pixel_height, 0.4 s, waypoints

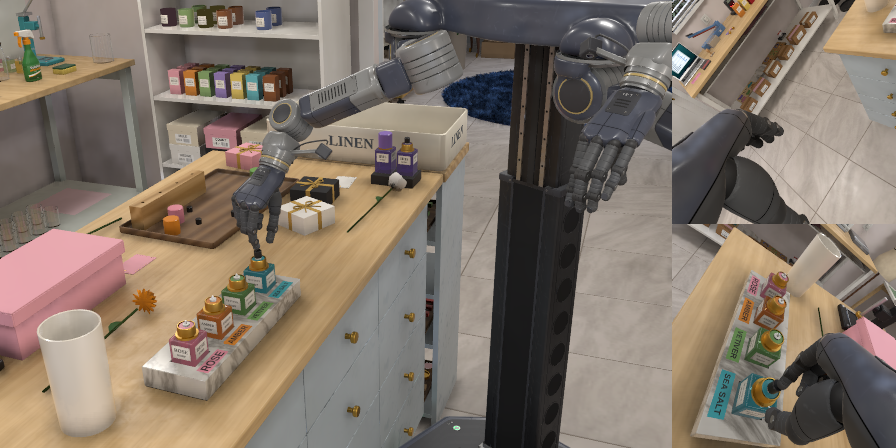R -160 605 1304, -2 100 -4, -60 -4 -80, 11, tips 15 28 125, 15 66 126, 6 44 74, -10 40 66, -22 39 59. L 351 388 972, 0 100 0, 75 0 66, 96, tips 15 12 123, 21 -106 124, 4 -106 125, -13 -107 122, -28 -104 102. Base. Camera 737, -1 40 91, 100 3 0

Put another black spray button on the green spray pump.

R262236136502500499499t500500500i500499500m500500500r500500499l500500500 L597187349 B500500500
